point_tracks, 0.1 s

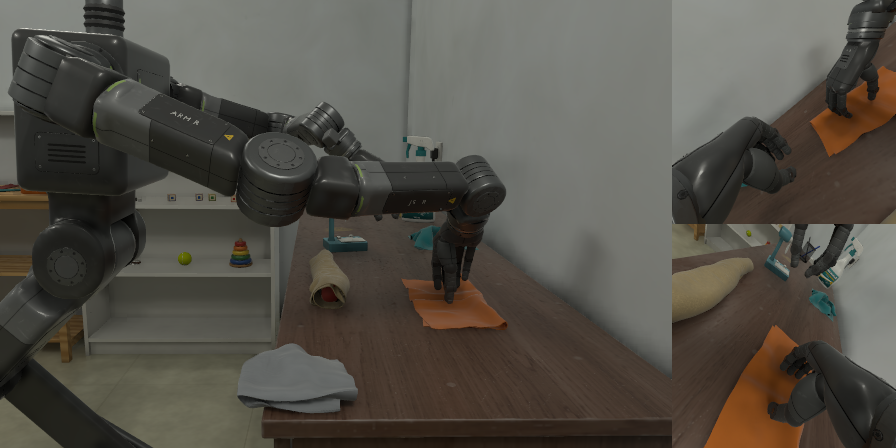R 190 113 949, -1 98 20, 0 -20 98, 51, tips 15 14 124, 21 80 125, 4 80 125, -12 80 122, -27 82 109. L 104 -22 1107, 15 97 17, -99 14 6, 18, tips 15 -30 125, 21 -64 126, 4 -63 126, -12 -63 122, -27 -66 109. Base. Camera 1108, 1 -98 -18
0: (447.5, 220.4, 0.925)
1: (448.0, 294.3, 0.914)
2: (440.1, 281.5, 0.984)
3: (0.015, 0.014, 0.124)
4: (0.021, 0.080, 0.125)
5: (0.004, 0.080, 0.125)
6: (-0.012, 0.080, 0.122)
7: (-0.027, 0.082, 0.109)
10: (377.7, 153.4, 1.086)
11: (376.5, 213.4, 1.108)
12: (395.3, 210.6, 1.105)
13: (0.015, -0.030, 0.125)
14: (0.021, -0.064, 0.126)
15: (0.004, -0.063, 0.126)
16: (-0.012, -0.063, 0.122)
17: (-0.027, -0.066, 0.109)
base: (0.000, 0.000, 0.000)

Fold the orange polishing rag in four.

0: (447.4, 222.3, 0.926)
1: (448.0, 296.2, 0.915)
2: (440.0, 283.3, 0.984)
3: (0.015, 0.013, 0.124)
10: (377.6, 153.4, 1.086)
11: (376.5, 213.3, 1.108)
12: (395.2, 210.6, 1.106)
13: (0.015, -0.031, 0.124)
16: (-0.012, -0.064, 0.122)
17: (-0.028, -0.065, 0.109)
